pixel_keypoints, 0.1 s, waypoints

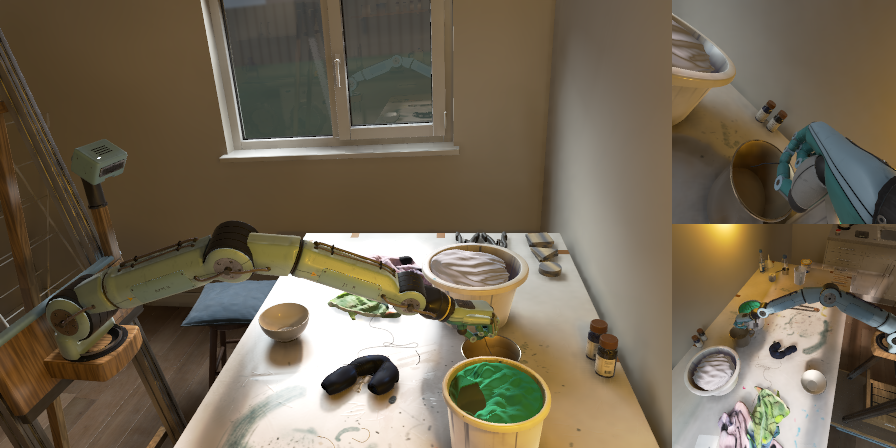R 344 263 1173, 43 82 38, 90 -43 -10, 0, tips 18 40 106, 20 51 107, 6 45 65, -10 42 57, -22 41 52. Camera 868, -9 -92 -38

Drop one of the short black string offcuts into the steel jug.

R636628510649688509657683509t501503498i501497498m500499501r500499500l501499501
